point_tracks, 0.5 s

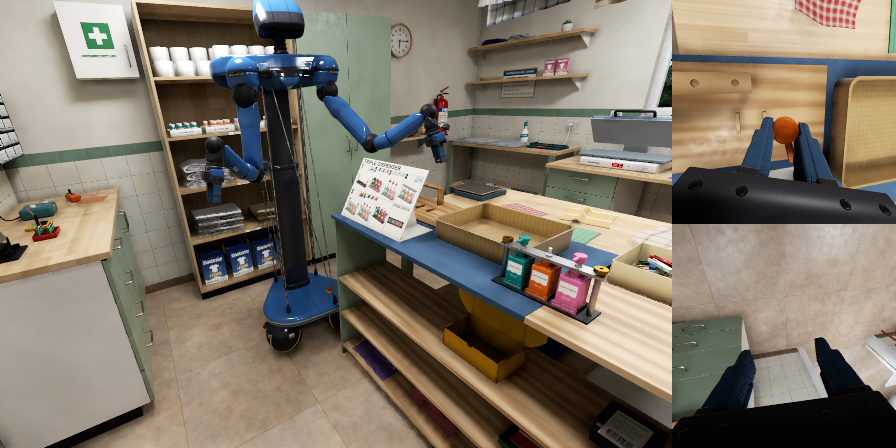R -507 -99 1358, -5 100 6, 63 8 -77, 69. L 488 -299 1531, 33 91 26, 32 15 -94, 26. Base. Camera 555, -5 -93 -36
0: (213.3, 169.8, 1.351)
1: (209.1, 198.8, 1.392)
2: (216.4, 199.2, 1.324)
10: (433.1, 133.8, 1.500)
11: (442.6, 158.8, 1.509)
12: (436.5, 159.1, 1.552)
base: (0.000, 0.000, 0.000)

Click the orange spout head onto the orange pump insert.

10: (436.6, 114.2, 1.462)
11: (446.5, 139.5, 1.470)
12: (444.1, 140.3, 1.490)
